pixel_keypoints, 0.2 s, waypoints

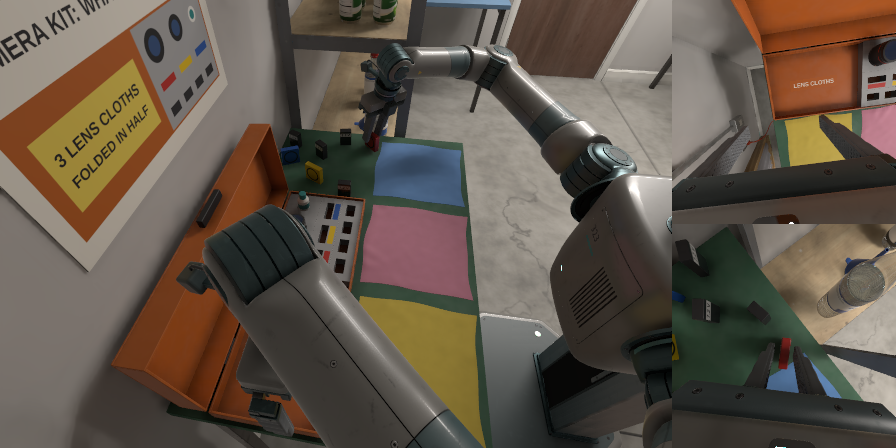R 112 -279 1090, -13 46 88, 83 -43 35, 35. L -53 196 469, 2 65 76, 16 -75 64, 128. Base. Camera 1503, -2 -65 -76

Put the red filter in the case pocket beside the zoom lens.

R544326505528372505542364505 L448661499471640499445808500 B500500500
